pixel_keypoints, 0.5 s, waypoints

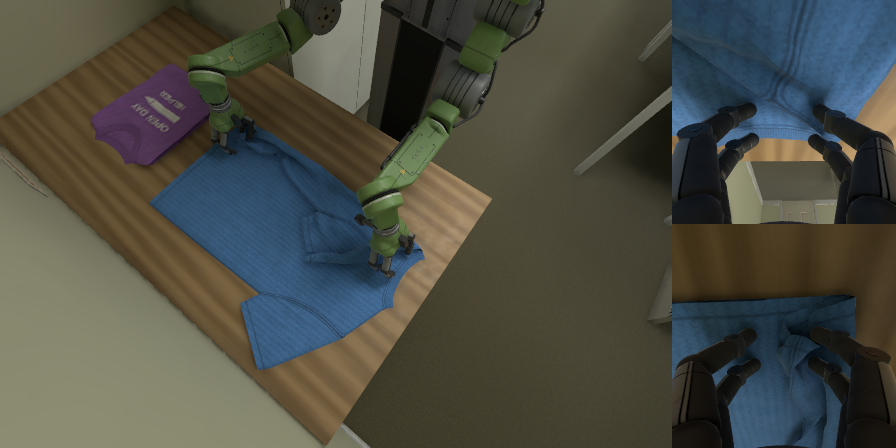R -295 -251 1014, 1 39 92, 62 -73 29, 54, tips 18 -35 147, 18 35 146, -18 34 147, -18 -35 147. L 148 87 864, 25 55 80, 61 -73 31, 56, tips 18 36 147, 18 -36 147, -18 -35 147, -18 36 147. Base. Camera 1576, 1 -41 -91

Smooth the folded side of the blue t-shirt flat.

R389334504392389502411362505t500500500i500500500m500500500r500500500 L551515503564536502549567504t500499499i500500500m500500500r500501500
